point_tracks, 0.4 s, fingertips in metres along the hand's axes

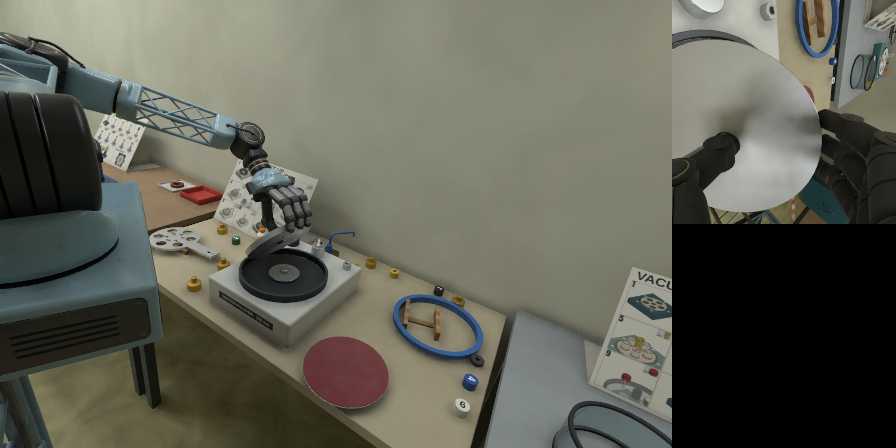R -130 12 905, 44 89 -11, 61 -39 -69, 81, tips 0 -57 176, 30 43 178, 0 47 178, -30 43 178. Base. Camera 630, 13 -90 -41
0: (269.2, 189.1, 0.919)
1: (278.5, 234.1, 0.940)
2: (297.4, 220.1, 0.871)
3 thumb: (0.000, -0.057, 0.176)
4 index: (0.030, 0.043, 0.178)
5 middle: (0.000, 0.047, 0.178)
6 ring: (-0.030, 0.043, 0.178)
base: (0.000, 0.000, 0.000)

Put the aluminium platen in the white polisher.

0: (278.4, 200.6, 0.903)
1: (282.7, 244.4, 0.938)
2: (301.6, 239.8, 0.878)
3 thumb: (0.000, -0.030, 0.173)
4 index: (0.030, 0.033, 0.176)
5 middle: (0.000, 0.036, 0.176)
6 ring: (-0.030, 0.033, 0.176)
